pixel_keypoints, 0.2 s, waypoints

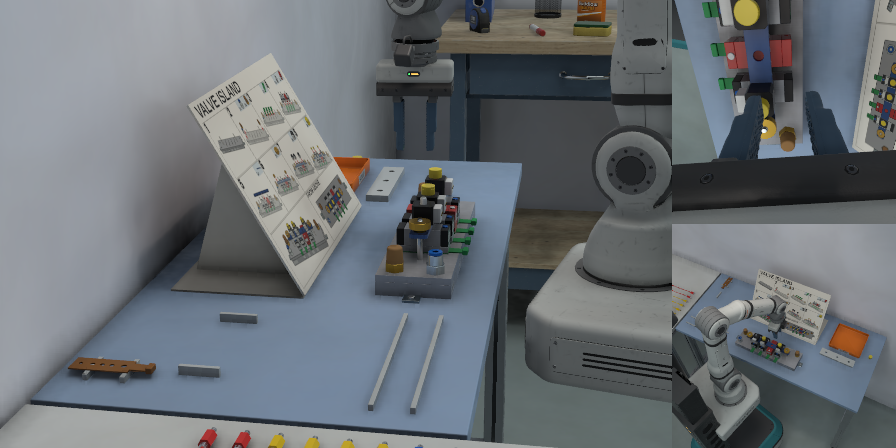R 119 -124 1684, 2 95 30, -99 -3 16, 34. Camera 566, -2 -95 -31

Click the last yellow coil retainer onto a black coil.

R560238567577350567544349565
